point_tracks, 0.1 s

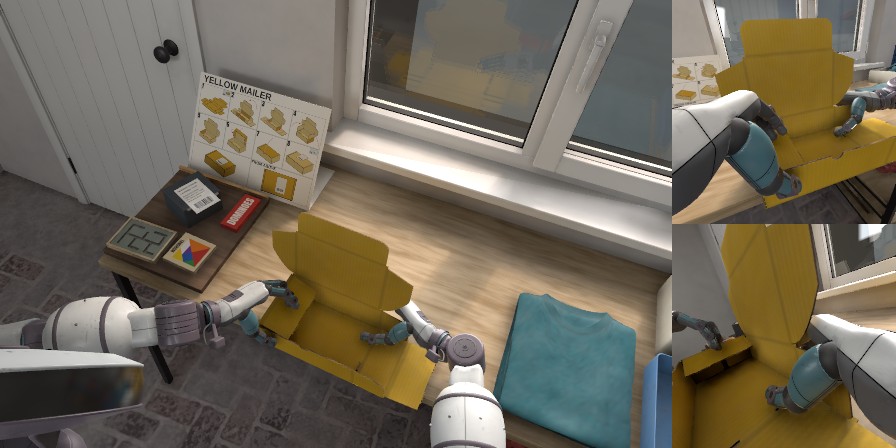R 75 240 1280, -84 27 46, -9 -92 38, 45, tips 31 27 152, 29 95 155, 6 91 155. L -127 223 1215, 56 54 63, -45 84 -32, 75, tips 21 -9 153, 30 -104 155, 7 -106 154. Base. Camera 1895, 3 -67 -75
0: (411.1, 312.3, 1.225)
1: (367.6, 335.4, 1.268)
2: (364.6, 308.7, 1.293)
3: (0.031, 0.027, 0.152)
4: (0.029, 0.095, 0.155)
5: (0.006, 0.091, 0.155)
10: (245.3, 296.2, 1.139)
11: (269.7, 338.5, 1.199)
12: (289.8, 301.4, 1.230)
13: (0.021, -0.009, 0.153)
14: (0.030, -0.104, 0.155)
15: (0.007, -0.106, 0.154)
base: (0.000, 0.000, 0.000)

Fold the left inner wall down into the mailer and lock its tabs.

0: (410.4, 313.8, 1.228)
1: (367.1, 337.6, 1.271)
2: (363.9, 309.0, 1.297)
3: (0.021, 0.022, 0.153)
4: (0.030, 0.094, 0.154)
10: (255.0, 291.1, 1.153)
11: (269.4, 338.0, 1.207)
12: (291.1, 305.3, 1.250)
13: (0.021, -0.012, 0.153)
15: (0.006, -0.105, 0.155)
